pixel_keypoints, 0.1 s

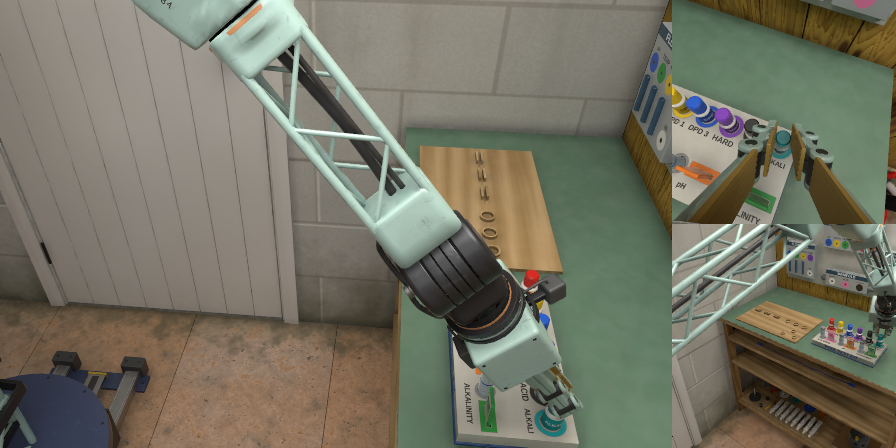R 310 233 840, 57 57 59, 16 63 -76, 22. Camera 821, 0 -77 -64

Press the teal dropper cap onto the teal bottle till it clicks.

R689694502712726509730777495
